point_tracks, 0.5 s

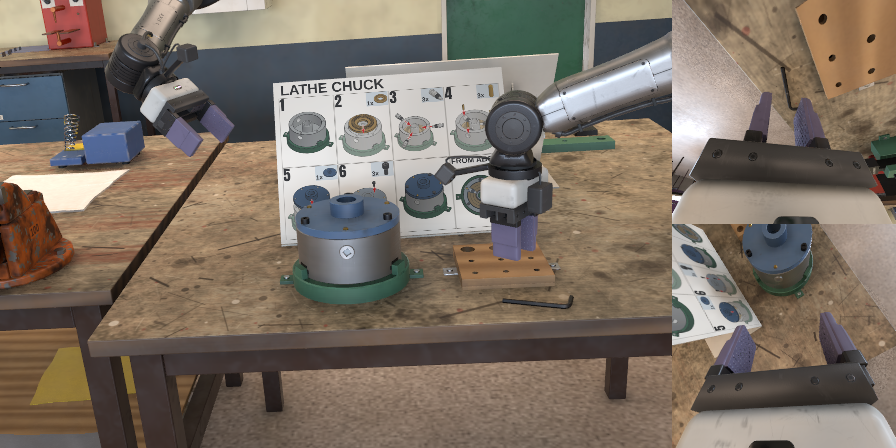R -206 -141 1230, 72 69 -8, -42 34 -84, 80. L 247 29 1057, 7 94 34, 67 -30 68, 30. Base. Camera 499, -7 -94 -34
0: (154.7, 85.0, 1.240)
1: (223.8, 128.1, 1.272)
2: (188.6, 143.1, 1.188)
10: (514.0, 160.1, 1.016)
11: (522.6, 238.1, 1.075)
12: (504.1, 249.7, 1.040)
base: (0.000, 0.000, 0.000)

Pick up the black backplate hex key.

0: (154.5, 84.7, 1.240)
1: (223.5, 127.8, 1.272)
2: (188.4, 142.8, 1.188)
10: (513.7, 194.2, 1.033)
11: (515.9, 268.4, 1.096)
12: (510.3, 282.8, 1.052)
